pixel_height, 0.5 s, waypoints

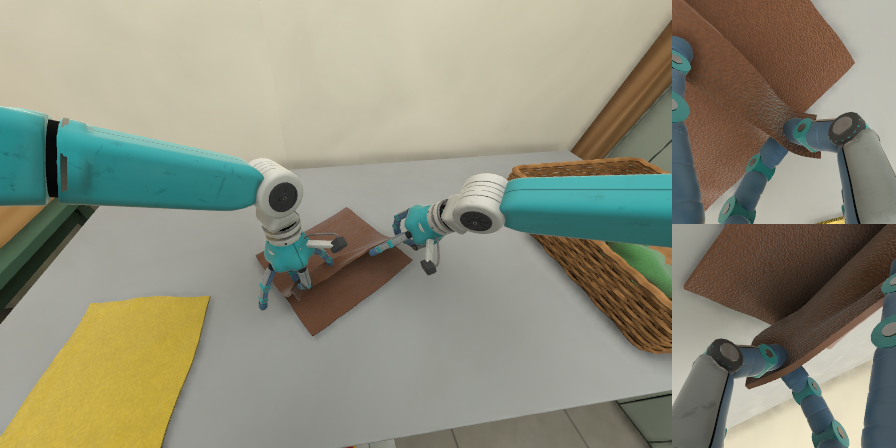R 144 413 367, -35 82 45, -51 -57 64, 0, tips 0 -6 120, 84 0 118, 0 4 118, -75 0 122. L -73 416 245, 8 99 -11, 61 -13 -78, 0, tips 0 9 120, 76 0 121, 0 -5 118, -76 0 122. Base. Head -7 46. Camera 490, 0 72 70, 100 0 0

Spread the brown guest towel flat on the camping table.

R400242056t500517487i501500500m500477482r500500500 L301289057494500496500t500482487i499500501m500522481r500500500 B500500500 E500500
